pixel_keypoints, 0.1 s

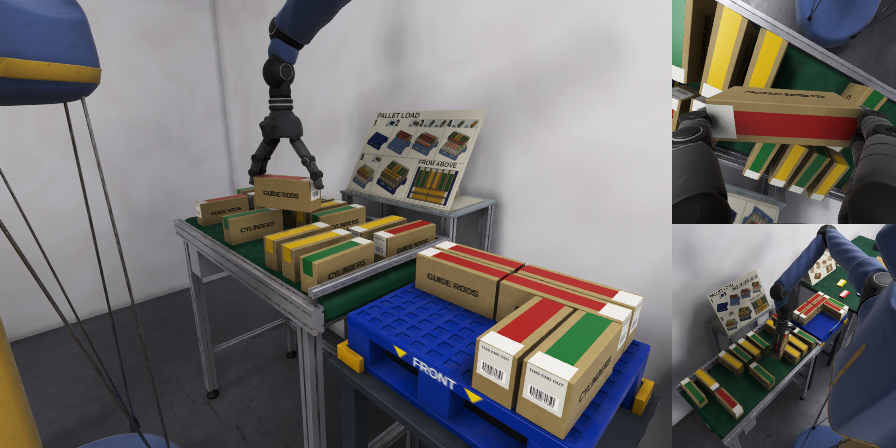R -131 -113 962, 3 95 30, -88 -12 46, 152, tips 0 -99 172, 15 98 173, -15 98 173. Base. Camera 372, -2 -96 -30

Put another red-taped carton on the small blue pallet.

R460366445488445428440434464t500531510i500476508m500471510 B500500500
